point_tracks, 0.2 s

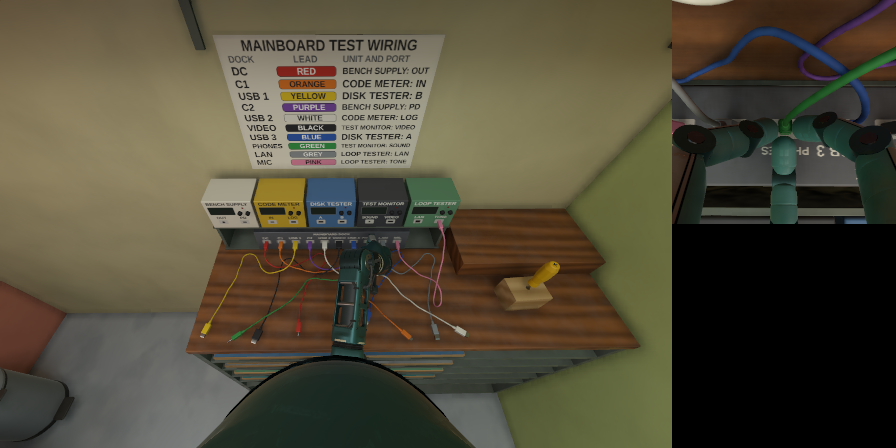R 108 73 856, 0 -22 97, -87 -48 -11, 7, tips 0 -14 150, 14 8 152, -4 2 146. Base. Head 0 50. Camera 763, 0 -64 -77
0: (373.8, 258.8, 0.740)
1: (371.9, 247.5, 0.858)
2: (364.9, 243.6, 0.855)
3: (0.000, -0.014, 0.150)
4: (0.014, 0.008, 0.152)
5: (-0.004, 0.002, 0.146)
base: (0.000, 0.000, 0.000)
head: (0.001, 0.873)

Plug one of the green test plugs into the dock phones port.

0: (373.8, 258.7, 0.740)
1: (372.7, 247.9, 0.859)
2: (364.1, 243.1, 0.855)
3: (0.000, -0.014, 0.152)
4: (0.016, 0.009, 0.153)
5: (-0.010, 0.006, 0.152)
head: (0.000, 0.871)
